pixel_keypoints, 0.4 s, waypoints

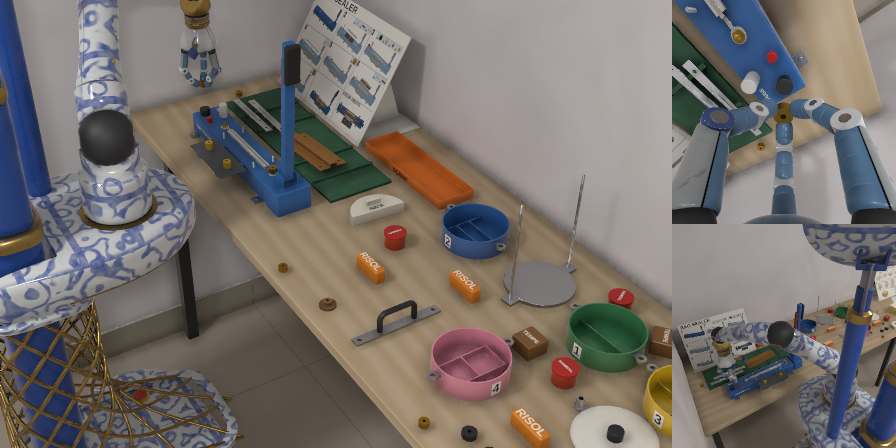R -334 -360 2407, 0 81 58, -85 -31 43, 14, tips 0 -16 146, 13 7 146, -12 8 146. Base. Camera 1245, 0 -82 -58

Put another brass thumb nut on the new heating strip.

R382248487390315490381314484t500509496i490493494m509494495 B500500500
